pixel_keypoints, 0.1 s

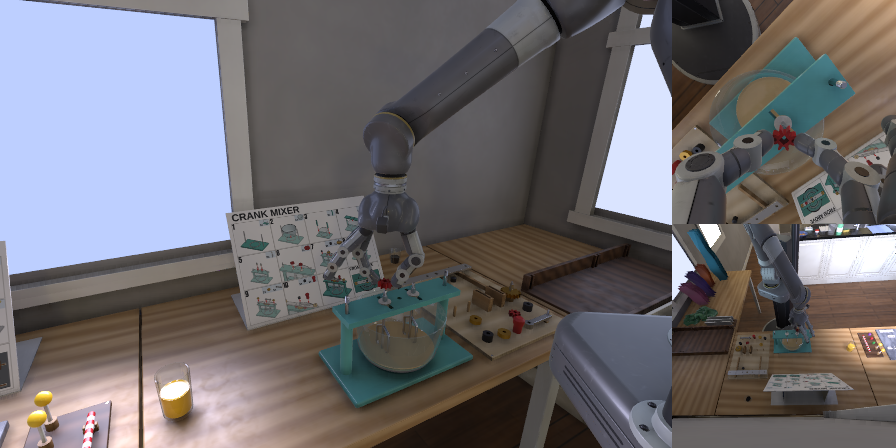R 99 103 718, 0 95 32, -95 -10 29, 22, tips 0 -24 176, 30 109 168, 0 22 178, -30 110 168. Base. Camera 1342, 1 -95 -32

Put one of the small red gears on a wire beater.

R552492501555579505542576498t500503499i500500500m500496499r500500500 B500500500
